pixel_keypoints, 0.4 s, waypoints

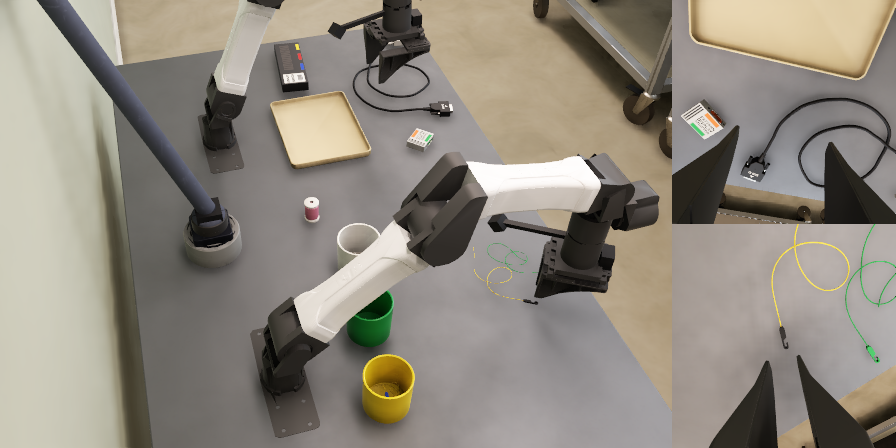R 337 104 1199, 2 69 72, 27 -70 66, 23. L 82 -323 1505, 3 71 71, -28 -67 68, 75. Camera 977, 0 -70 -72

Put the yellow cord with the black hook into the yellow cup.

R714528510698613511699588508 L538189500
